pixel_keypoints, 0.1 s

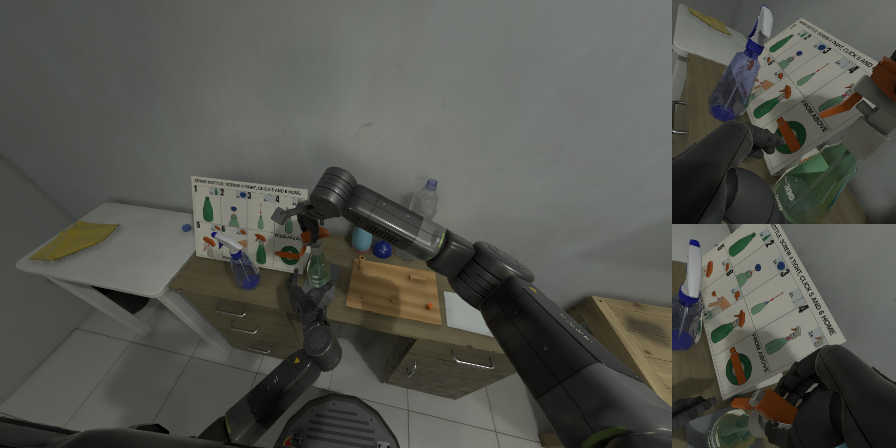R -69 28 602, 1 73 69, -51 -59 63, 20, tips 15 27 124, 22 62 126, 4 61 125, -12 58 122, -28 58 109. L -68 163 674, 29 -35 89, 95 22 -23, 96, tips 15 12 123, 21 -106 124, 4 -106 126, -13 -107 122, -28 -104 102. Base. Head 7 44. Camera 688, 0 -72 -70

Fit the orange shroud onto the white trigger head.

R470465513476522519472513503t500514497i499493498m500499500r500497499l500500500 L458619501495587501459571501t500500500i500500500m500499500r500501500l500500501 B500500500
